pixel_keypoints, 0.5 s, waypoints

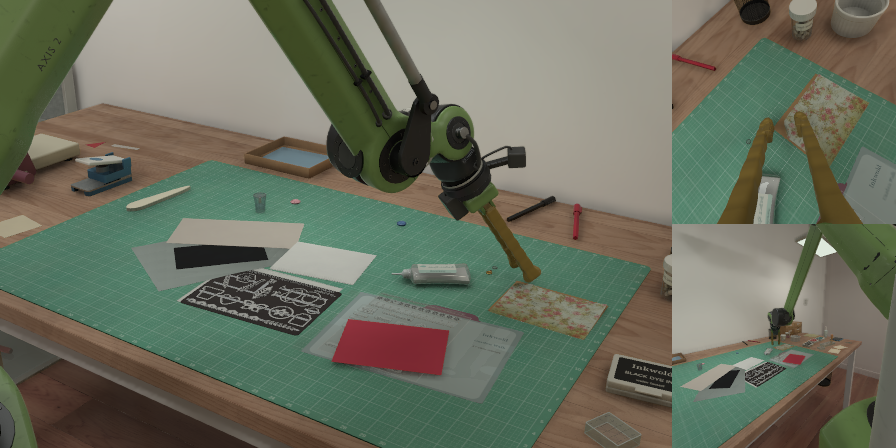R 274 58 1218, 55 70 46, 24 39 -89, 32. Camera 593, 0 -91 -41

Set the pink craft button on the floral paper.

R648443489677521490694543490
